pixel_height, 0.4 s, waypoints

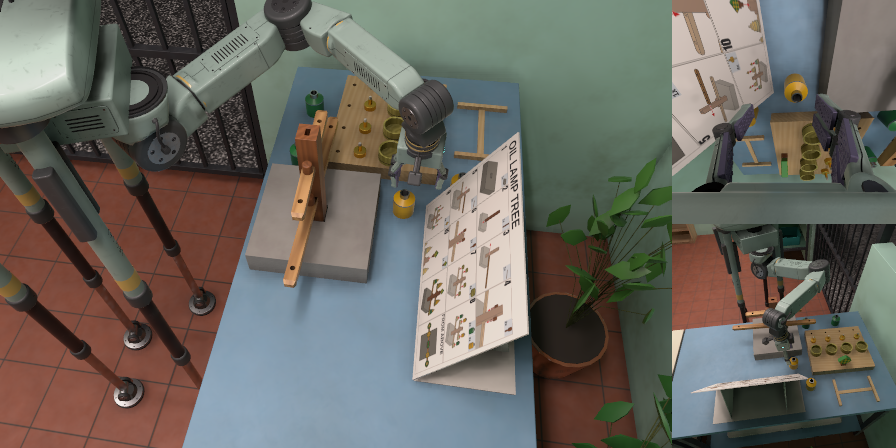R 138 875 731, 5 98 19, -97 0 25, 76. Base. Camera 1033, -3 82 58, 100 4 0

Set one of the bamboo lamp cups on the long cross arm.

R417178158500500500500 B479568499
